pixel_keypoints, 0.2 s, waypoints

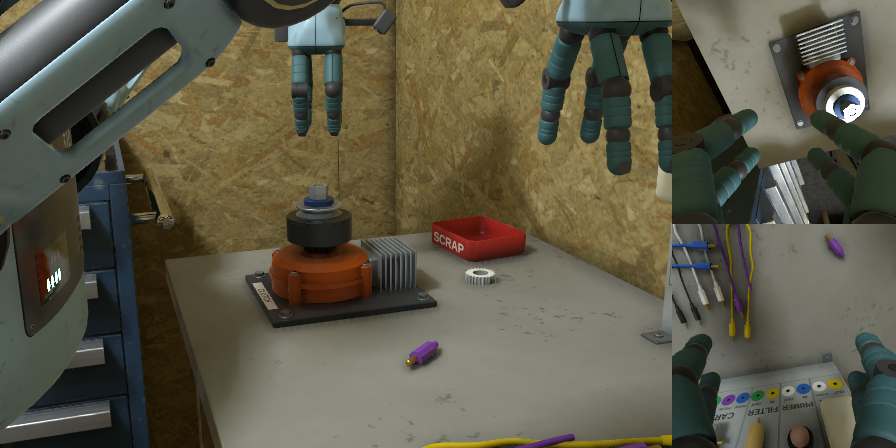R 203 -64 592, 2 97 26, -11 -25 96, 112, tips 19 -66 131, 19 66 131, -19 66 131, -19 -66 131. L -20 -124 928, 2 97 26, -3 26 -97, 41, tips 19 29 131, 19 -29 131, -19 -29 131, -19 29 131. Base. Camera 313, -2 -97 -26

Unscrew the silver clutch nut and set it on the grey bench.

R777134500 L482196482471358488496348477t500500499i500500500m500500500r500500500 B500500500
